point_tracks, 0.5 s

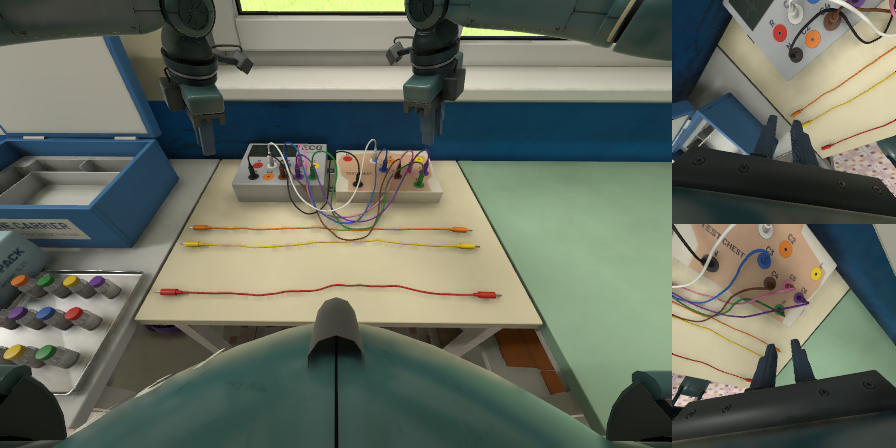R 187 -176 478, 28 60 75, 63 -70 33, 21. L -244 -151 460, -26 58 77, 54 75 -38, 21. Base. Head 0 49. Camera 430, 0 -66 -75
0: (432.6, 66.4, 0.388)
1: (425.8, 138.9, 0.472)
2: (436.3, 126.7, 0.485)
10: (193.0, 75.6, 0.368)
11: (208.6, 149.2, 0.453)
12: (201.1, 135.7, 0.468)
base: (0.000, 0.000, 0.000)
head: (0.001, 0.850)

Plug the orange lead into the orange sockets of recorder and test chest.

0: (437.9, 127.4, 0.409)
1: (464.3, 183.3, 0.460)
2: (465.8, 168.2, 0.480)
10: (210.0, 137.5, 0.409)
11: (186.5, 189.9, 0.465)
12: (187.9, 174.4, 0.485)
head: (-0.001, 0.848)
